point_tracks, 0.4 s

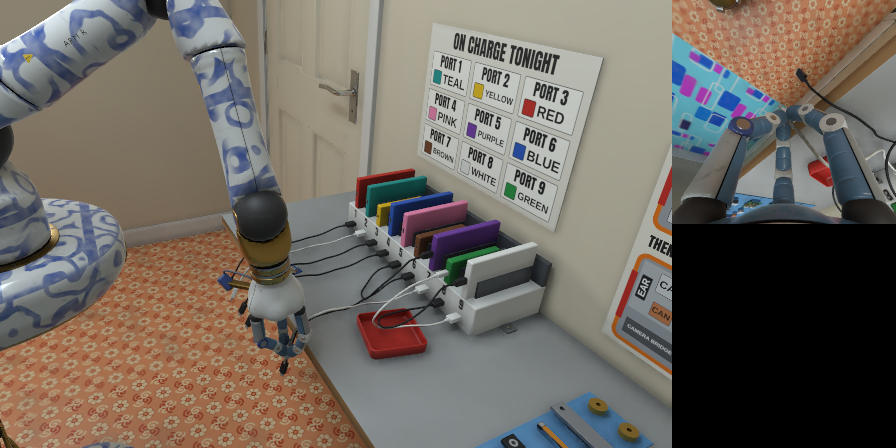R -83 202 820, 9 86 51, 79 -37 49, 2, tips 0 -4 146, 11 5 147, -9 4 147. Base. Camera 1367, 4 -88 -47
0: (273.4, 288.2, 0.759)
1: (278.6, 349.3, 0.814)
2: (290.0, 342.8, 0.825)
3: (0.000, -0.004, 0.146)
4: (0.011, 0.005, 0.147)
5: (-0.009, 0.004, 0.147)
base: (0.000, 0.000, 0.000)

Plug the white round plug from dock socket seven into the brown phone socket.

0: (288.8, 260.9, 0.737)
1: (285.6, 328.2, 0.786)
2: (294.0, 321.8, 0.801)
3: (0.000, 0.004, 0.141)
4: (-0.002, -0.001, 0.140)
5: (0.004, -0.002, 0.139)
